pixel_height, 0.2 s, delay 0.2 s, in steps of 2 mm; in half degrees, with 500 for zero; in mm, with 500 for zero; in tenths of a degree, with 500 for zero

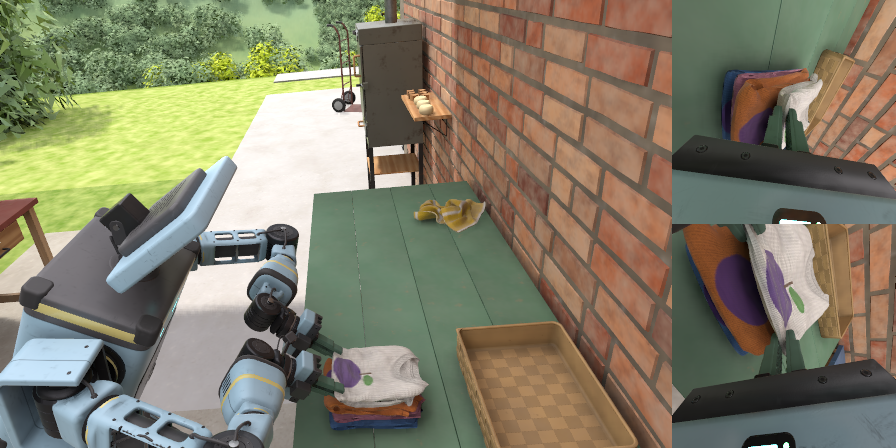R -71 831 825, 80 59 12, 60 -80 -6, 7. L -73 827 948, 80 60 -7, 60 -80 5, 7. Base. Camera 1717, -4 45 89, 100 9 0

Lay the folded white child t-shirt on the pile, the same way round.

R332393438499500499499 L332354440500500500499 B500500500
